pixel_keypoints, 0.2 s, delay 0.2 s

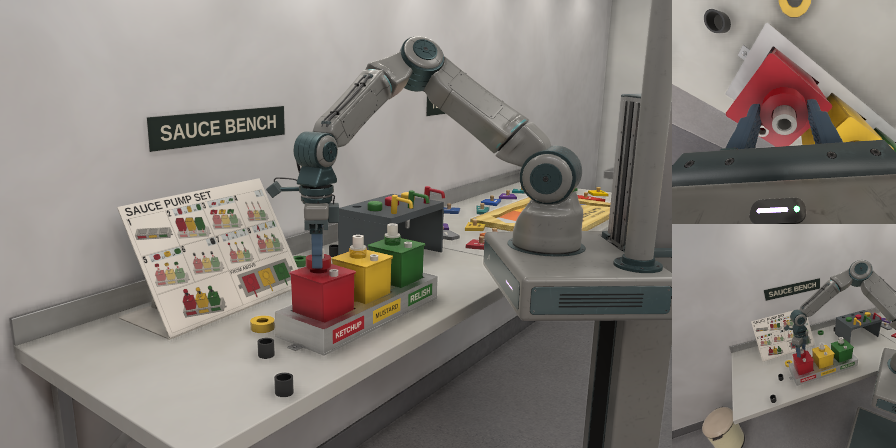R -38 70 1324, 1 97 25, 0 -25 97, 51. Base. Camera 564, -1 -97 -25

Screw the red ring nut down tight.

R480464500474555506487542495 B500500500
